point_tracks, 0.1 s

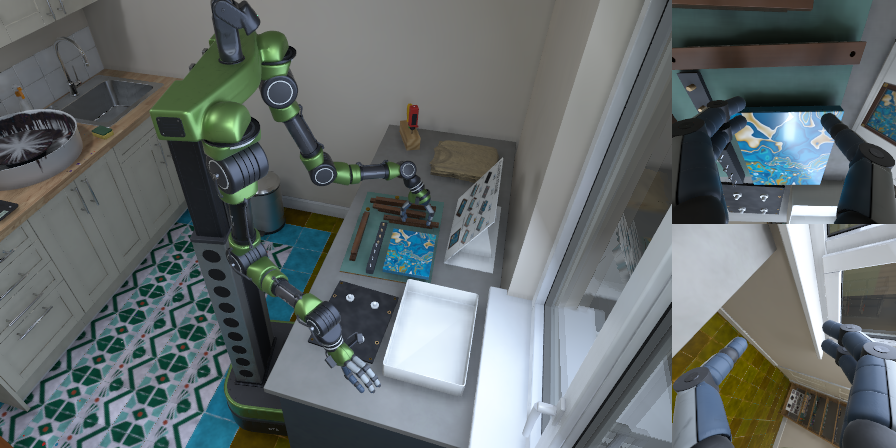R 85 456 1357, 63 76 -11, 30 -38 -88, 84, tips 0 -51 146, 12 50 147, -12 50 147. L 336 -18 2020, -1 81 59, 93 23 -30, 83, tips 0 51 146, 12 -50 147, -12 -50 146. Base. Camera 1443, -3 -74 -67
0: (338.2, 351.5, 1.370)
1: (359.0, 386.9, 1.402)
2: (372.2, 383.9, 1.311)
3: (0.000, -0.051, 0.146)
4: (0.012, 0.050, 0.147)
5: (-0.012, 0.050, 0.147)
10: (418.6, 194.6, 1.949)
11: (427.6, 221.6, 2.004)
12: (403.4, 216.0, 2.035)
13: (0.000, 0.051, 0.146)
14: (0.012, -0.050, 0.147)
15: (-0.012, -0.050, 0.146)
base: (0.000, 0.000, 0.000)

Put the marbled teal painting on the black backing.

0: (350.8, 345.8, 1.393)
1: (374.1, 377.5, 1.431)
2: (393.2, 364.9, 1.360)
10: (418.7, 194.7, 1.949)
11: (427.8, 221.7, 2.004)
12: (403.5, 216.0, 2.035)
15: (-0.012, -0.050, 0.147)
